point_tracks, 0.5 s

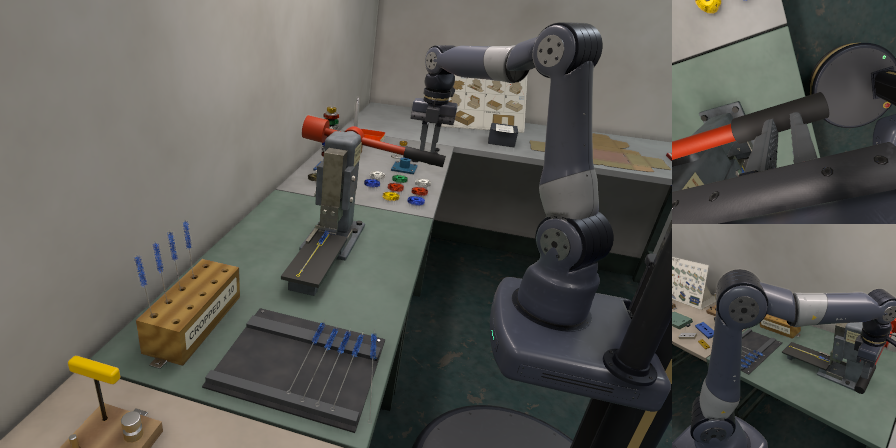R 247 -207 1306, -8 88 47, 96 20 -22, 17. Base. Camera 660, 6 -89 -46
0: (434.7, 101.1, 1.249)
1: (420.1, 144.6, 1.310)
2: (433.9, 146.9, 1.302)
base: (0.000, 0.000, 0.000)

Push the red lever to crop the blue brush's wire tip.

0: (428.2, 122.2, 1.278)
1: (414.7, 164.1, 1.338)
2: (428.4, 166.3, 1.329)
